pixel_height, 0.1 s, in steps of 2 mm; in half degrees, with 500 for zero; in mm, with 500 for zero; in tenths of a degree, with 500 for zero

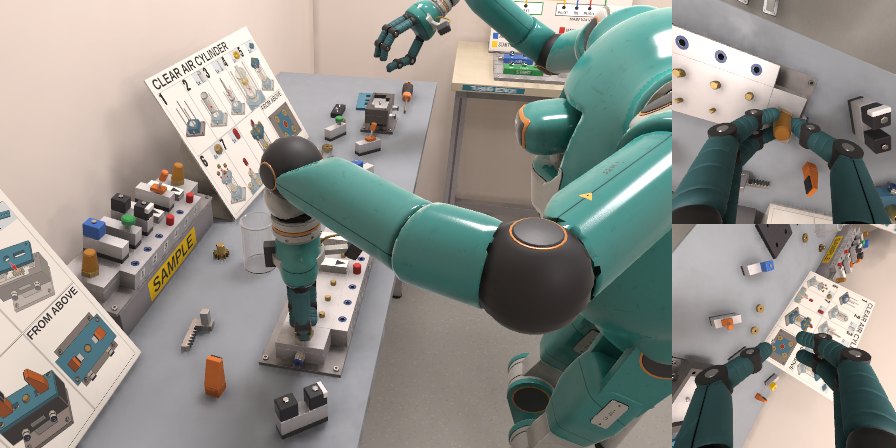R 113 364 1271, -68 65 -35, -51 -75 -41, 26, tips 0 -22 145, 12 21 147, -12 21 147. L -44 527 594, 2 100 0, 7 0 -100, 10, tips 0 14 145, 12 -13 147, -12 -12 147. Base. Camera 1438, 0 53 85, 100 0 0

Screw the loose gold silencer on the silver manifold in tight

R387058537500500500501t500500500i500500500m500499500 L302322455501547500490t500482492i500515494m500512495 B500500500
